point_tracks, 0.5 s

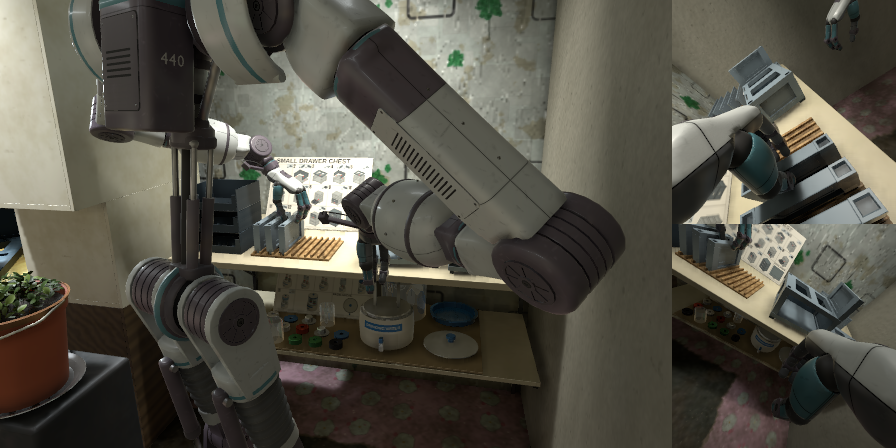R 91 138 1118, 3 96 27, 33 -26 91, 38, tips 21 29 153, 30 87 154, 6 88 155. L -152 -23 1557, 3 97 26, -97 -4 26, 27, tips 21 -34 153, 30 -81 154, 6 -81 154. Base. Camera 1253, -3 -96 -27
0: (371.6, 232.6, 1.086)
1: (369.1, 284.3, 1.092)
2: (375.2, 275.4, 1.144)
3: (0.021, 0.029, 0.153)
4: (0.030, 0.087, 0.154)
5: (0.006, 0.088, 0.155)
10: (288.1, 181.3, 1.526)
11: (283.6, 216.1, 1.563)
12: (296.6, 216.6, 1.551)
13: (0.021, -0.034, 0.153)
14: (0.030, -0.081, 0.154)
15: (0.006, -0.081, 0.154)
base: (0.000, 0.000, 0.000)

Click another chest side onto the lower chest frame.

0: (371.7, 232.7, 1.086)
1: (369.2, 284.4, 1.092)
2: (375.2, 275.5, 1.144)
3: (0.021, 0.029, 0.154)
4: (0.030, 0.088, 0.154)
10: (288.0, 181.3, 1.526)
11: (285.2, 216.1, 1.561)
12: (294.8, 216.5, 1.552)
13: (0.021, -0.040, 0.153)
14: (0.030, -0.074, 0.154)
15: (0.006, -0.074, 0.154)
